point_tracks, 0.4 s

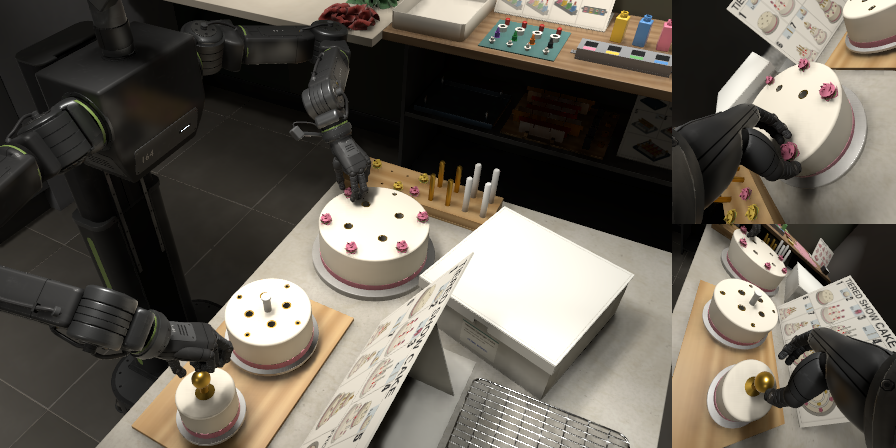R -207 214 896, 2 74 67, 92 -28 29, 44, tips 13 11 104, 20 67 105, 5 68 105, -8 34 56, -18 32 50. L 28 -72 1272, 2 74 67, -62 -52 59, 32, tips 12 -16 105, 20 -61 106, 6 -62 106, -8 -34 55, -18 -33 49. Base. Camera 1811, -2 -74 -67
0: (184.1, 313.2, 0.816)
1: (178.4, 371.2, 0.887)
2: (219.4, 356.5, 0.905)
3: (0.013, 0.011, 0.104)
4: (0.020, 0.067, 0.105)
5: (0.005, 0.068, 0.105)
6: (-0.008, 0.034, 0.056)
7: (-0.018, 0.032, 0.050)
10: (347.4, 143.8, 1.192)
11: (340.4, 184.1, 1.288)
12: (355.7, 195.8, 1.257)
13: (0.012, -0.016, 0.105)
14: (0.020, -0.061, 0.106)
15: (0.006, -0.062, 0.106)
16: (-0.008, -0.034, 0.055)
17: (-0.018, -0.033, 0.049)
base: (0.000, 0.000, 0.000)

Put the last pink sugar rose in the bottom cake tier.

10: (350.6, 128.4, 1.172)
11: (342.6, 170.8, 1.267)
12: (359.3, 181.8, 1.238)
13: (0.012, -0.017, 0.105)
15: (0.006, -0.061, 0.106)
16: (-0.008, -0.034, 0.056)
17: (-0.018, -0.033, 0.050)
